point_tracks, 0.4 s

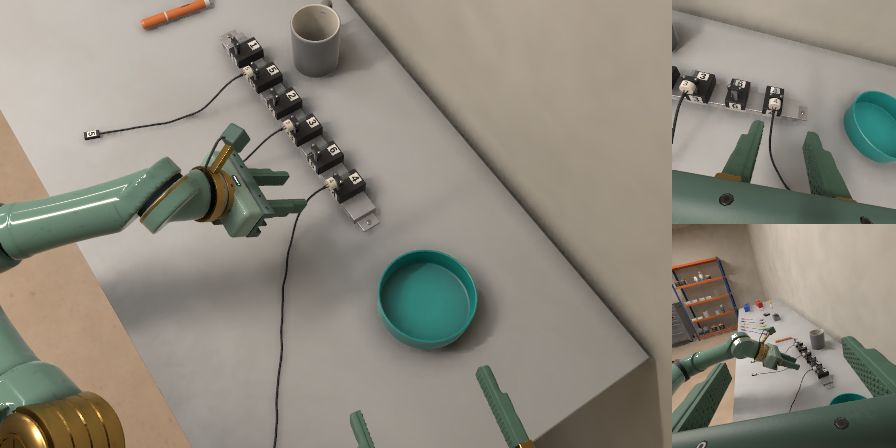R 78 158 706, -34 -81 48, 94 -30 15, 110. L -66 -44 1102, 68 -5 73, 50 76 -41, 40. Camera 1088, 2 -45 -89
0: (480.8, 539.6, 0.649)
1: (353.9, 428.0, 0.696)
2: (490.7, 378.8, 0.716)
10: (218.1, 192.8, 1.013)
11: (297.2, 207.6, 1.089)
12: (276.4, 175.0, 1.114)

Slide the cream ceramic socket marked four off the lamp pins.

0: (480.9, 539.9, 0.649)
1: (353.8, 428.4, 0.696)
2: (490.5, 379.0, 0.716)
10: (246.9, 184.6, 1.027)
11: (315.8, 202.4, 1.113)
12: (293.1, 170.7, 1.136)
